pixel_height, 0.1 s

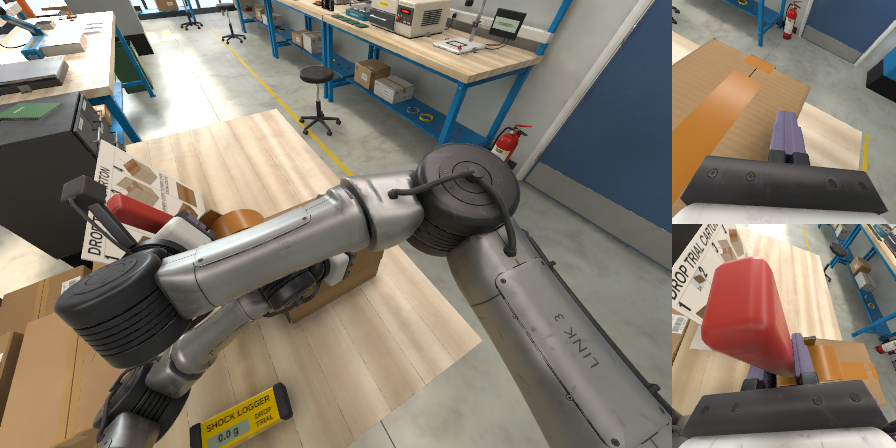R -228 292 231, -28 45 85, 73 -47 49, 22. L 24 409 292, 58 45 67, 77 -5 -64, 0. Base. Head -12 50. Camera 625, 0 77 64, 100 0 0

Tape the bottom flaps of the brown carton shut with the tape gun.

R158238338504501495478 L346245209498500501501 B500500500 E499500
